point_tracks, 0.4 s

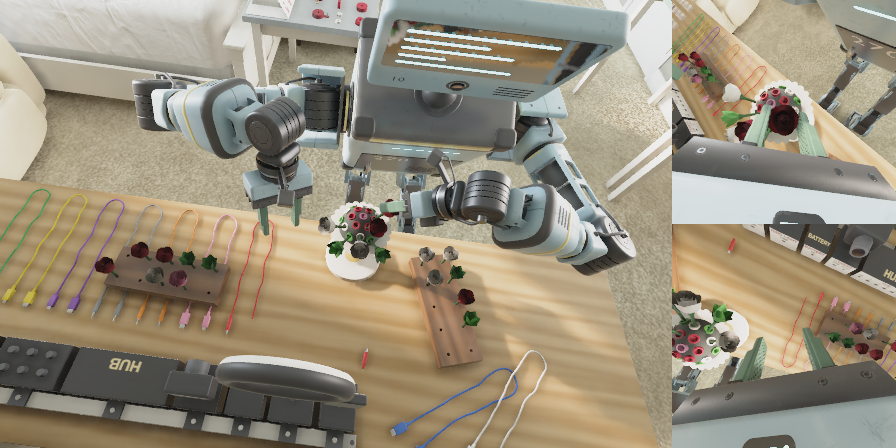R -108 -1 678, -8 71 70, -88 28 -39, 51. L 122 -37 749, -62 3 78, 77 -14 62, 36. Base. Camera 880, 7 -51 -86
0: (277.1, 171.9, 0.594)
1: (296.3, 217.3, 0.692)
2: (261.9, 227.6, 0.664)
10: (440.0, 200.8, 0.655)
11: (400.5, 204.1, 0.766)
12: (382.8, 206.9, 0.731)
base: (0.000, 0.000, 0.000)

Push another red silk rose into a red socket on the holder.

0: (277.2, 171.9, 0.594)
1: (296.3, 217.3, 0.692)
2: (261.9, 227.6, 0.664)
10: (439.2, 201.1, 0.656)
11: (399.0, 204.6, 0.766)
12: (383.2, 207.0, 0.734)
